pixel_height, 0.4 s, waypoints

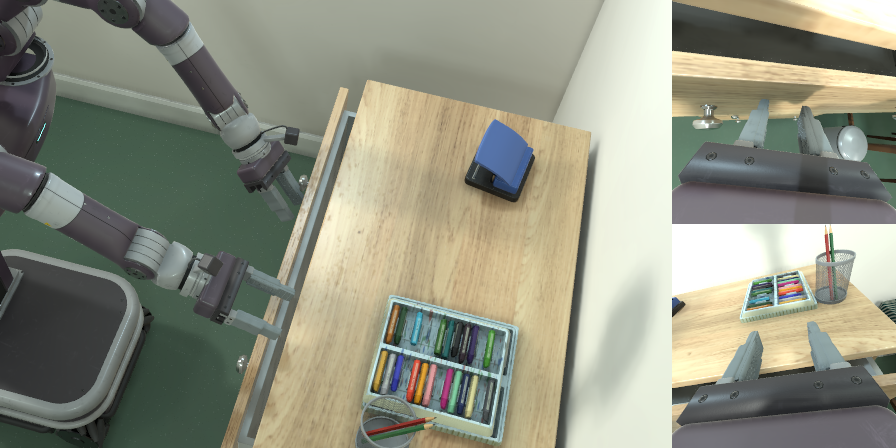R -5 1226 627, 92 30 -26, -27 0 -96, 60. L 10 1381 930, 55 73 -42, -43 -18 -88, 40. Camera 1490, 6 84 54, 100 -7 0

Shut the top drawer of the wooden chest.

R279312263500500500500 L319213110498496489501
